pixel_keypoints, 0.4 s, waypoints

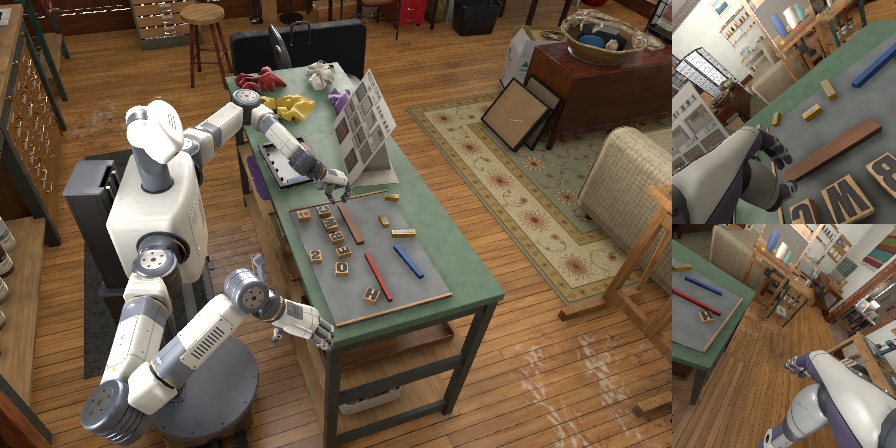R -77 255 1136, -3 71 70, 100 -3 7, 96, tips 15 -12 123, 21 106 124, 4 106 125, -13 107 122, -28 104 102. L 8 -85 1752, 5 69 72, -93 29 -21, 21, tips 15 -29 124, 24 -65 125, 7 -65 125, -10 -40 66, -22 -39 60. Base. Camera 1249, 3 -71 -70

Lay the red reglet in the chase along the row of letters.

R464619500439669500491665500 L517457451513499454521495453t500500500i500500500m500500500r500500500l500500500
